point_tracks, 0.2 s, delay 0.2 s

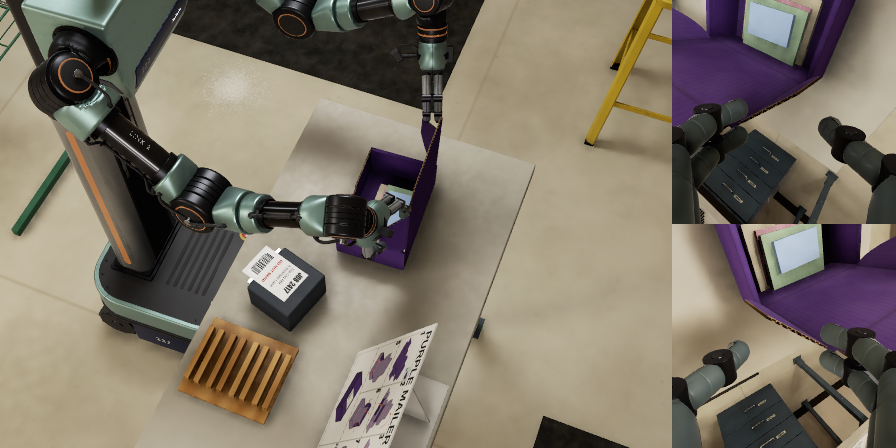R 101 10 1795, 36 9 93, 42 -90 -8, 54, tips 0 -36 145, 12 35 146, -12 35 147. L 200 -239 1939, 5 88 47, 11 -48 87, 54, tips 0 35 145, 12 -35 147, -12 -36 147. Base. Camera 1767, -3 -51 -86
0: (367.1, 222.4, 1.684)
1: (379.6, 245.6, 1.798)
2: (396.0, 210.7, 1.792)
3: (0.000, -0.036, 0.145)
4: (0.012, 0.035, 0.146)
5: (-0.012, 0.035, 0.147)
10: (431.6, 51.3, 1.882)
11: (432.1, 101.0, 1.971)
12: (431.5, 114.1, 1.907)
13: (0.000, 0.035, 0.145)
14: (0.012, -0.035, 0.147)
15: (-0.012, -0.036, 0.147)
base: (0.000, 0.000, 0.000)

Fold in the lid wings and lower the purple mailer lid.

0: (378.8, 226.8, 1.662)
1: (379.9, 253.1, 1.777)
2: (403.2, 221.5, 1.776)
3: (0.000, -0.037, 0.145)
4: (0.012, 0.036, 0.146)
5: (-0.012, 0.035, 0.146)
10: (444.9, 49.4, 1.866)
11: (437.2, 93.6, 1.967)
12: (442.9, 111.6, 1.907)
13: (0.000, 0.036, 0.145)
14: (0.012, -0.036, 0.147)
